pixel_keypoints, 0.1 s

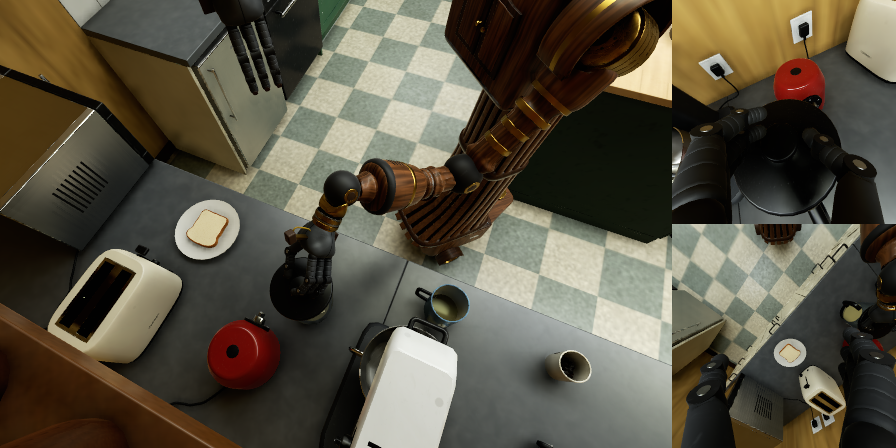R -154 -320 638, 6 42 91, 34 85 -41, 126, tips 0 -75 145, 23 74 147, 0 74 147, -23 74 147. L -89 127 752, -44 85 28, -62 -51 59, 41, tips 0 31 145, 23 -28 146, 0 -28 146, -23 -42 147. Camera 974, -6 -41 -91

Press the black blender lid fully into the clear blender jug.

R398154501 L482517500448565515472606484t500519500i500480501m500480501r500488499
